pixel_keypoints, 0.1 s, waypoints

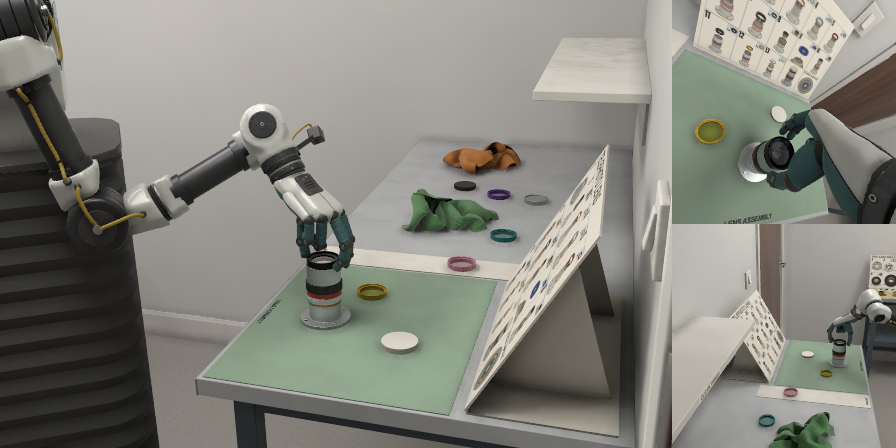R -20 51 1291, 3 94 35, 75 21 -62, 61, tips 15 9 124, 24 85 126, 6 84 125, -10 41 62, -21 39 55. Base. Camera 604, -3 -94 -34

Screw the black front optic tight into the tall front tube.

R484439500465540492507550508t500501500i500501500m500500500r500500501l500501502 B500501500
